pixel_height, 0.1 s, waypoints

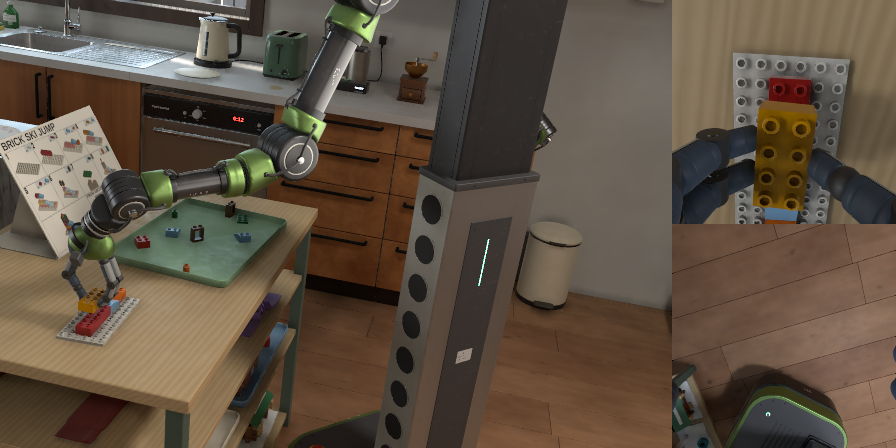R 608 715 2170, 3 100 7, 92 0 -39, 126, tips 0 -75 146, 12 74 147, -12 74 147. L -401 739 1301, 2 100 -1, -99 2 17, 25, tips 0 21 144, 12 -21 147, -12 -22 147. Base. Camera 814, 4 38 93, 99 -12 0

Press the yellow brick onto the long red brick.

R502191099 L087303062501496498486t500474488i500525489m500525489 B500500500
